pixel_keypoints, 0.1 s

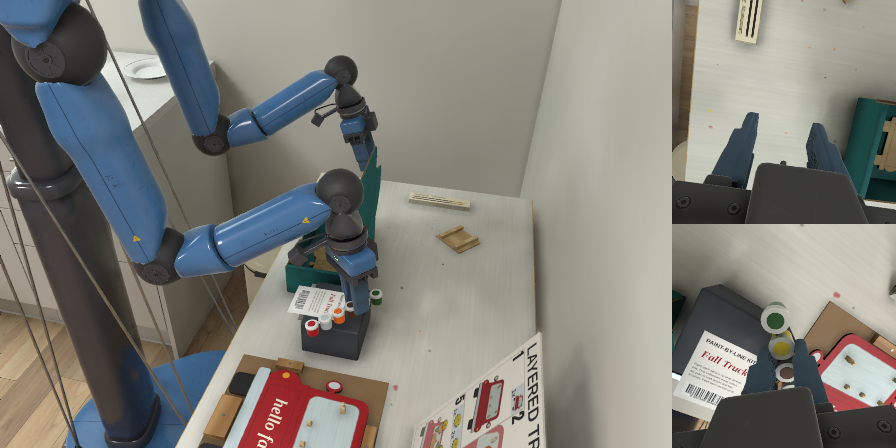R 37 137 1042, 14 83 53, 47 42 -78, 20. L 78 -155 1428, 30 82 49, -26 56 -78, 48. Base. Camera 853, 0 -81 -59

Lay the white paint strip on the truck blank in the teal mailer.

R481526518488602512499613521 L517336500 B500500500
